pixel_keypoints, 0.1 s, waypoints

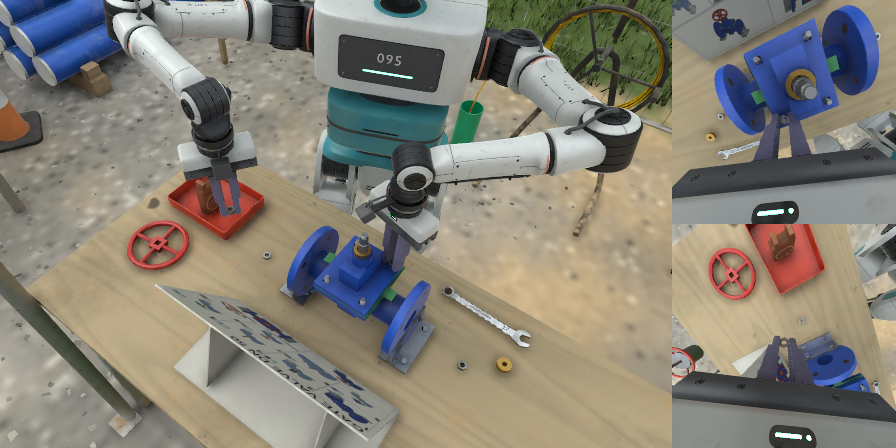R -213 -33 976, -2 63 78, 95 -23 21, 16. L 114 71 967, -3 63 78, -64 -61 47, 16. Base. Camera 962, 3 -63 -78

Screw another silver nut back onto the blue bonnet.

R384409499389476501399473497 L564495500548541502564563498 B499500500
